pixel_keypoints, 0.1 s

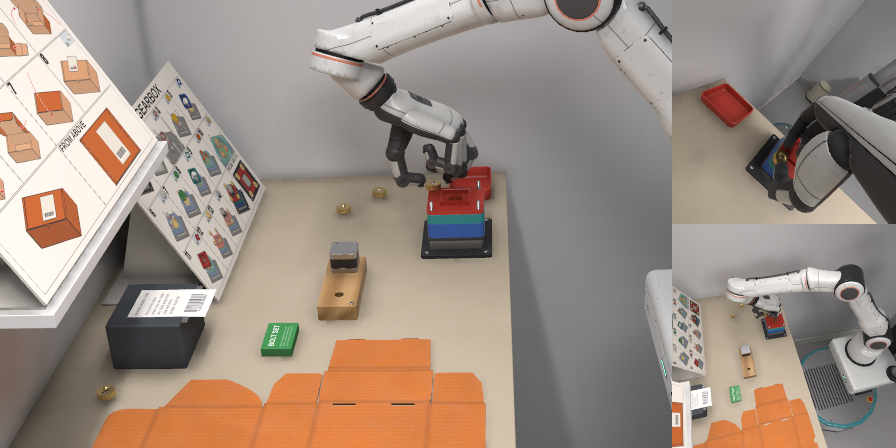R 167 -64 1882, 12 89 44, 99 -14 2, 14, tips 24 41 154, 24 91 157, 9 62 100, -14 58 87, -31 57 78. Base. Camera 1677, -9 -89 -44

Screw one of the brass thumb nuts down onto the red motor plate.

R591342499588445496607434505t500499500i500500500m500500505r500500503l501498504 B500500500
